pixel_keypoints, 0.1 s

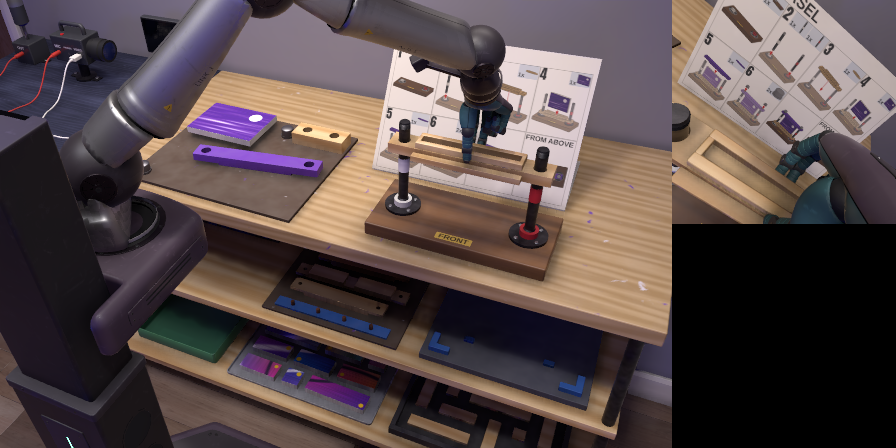R 242 -133 1190, -4 86 51, 44 -44 78, 37, tips 14 20 124, 23 72 125, 6 72 125, -10 43 56, -22 42 51. Base. Camera 847, -4 -78 -63

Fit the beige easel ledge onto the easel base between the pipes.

R641315517629416521634403511t503529492i499484496m500485495r500500500l501499500 B500500500
